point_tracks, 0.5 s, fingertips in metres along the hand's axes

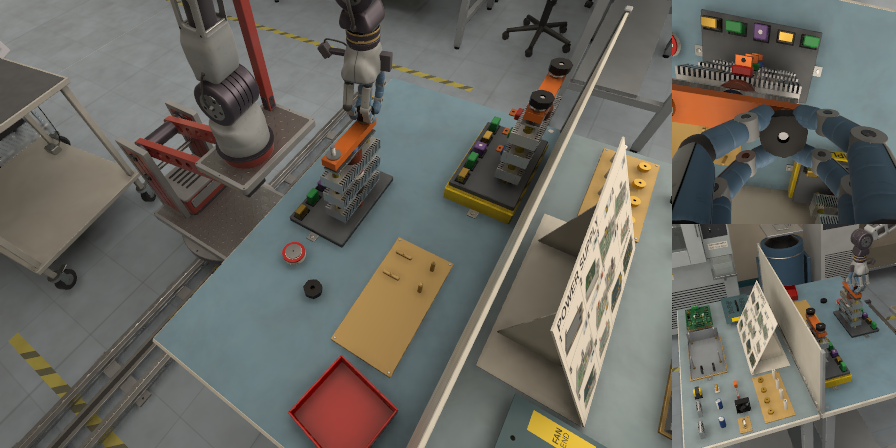R 61 -237 781, 9 57 82, 39 -78 50, 14, tips 19 -15 145, 18 15 145, -18 13 145, -18 -14 145. Camera 766, -8 -57 -82
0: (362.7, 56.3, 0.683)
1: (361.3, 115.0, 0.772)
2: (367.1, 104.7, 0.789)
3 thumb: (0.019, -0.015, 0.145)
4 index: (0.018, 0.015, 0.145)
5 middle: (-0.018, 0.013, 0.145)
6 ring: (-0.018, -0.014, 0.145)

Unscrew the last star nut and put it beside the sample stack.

0: (361.6, 55.4, 0.683)
1: (366.7, 111.3, 0.776)
2: (359.3, 106.9, 0.786)
3 thumb: (0.019, -0.015, 0.146)
4 index: (0.018, 0.016, 0.145)
5 middle: (-0.018, 0.014, 0.145)
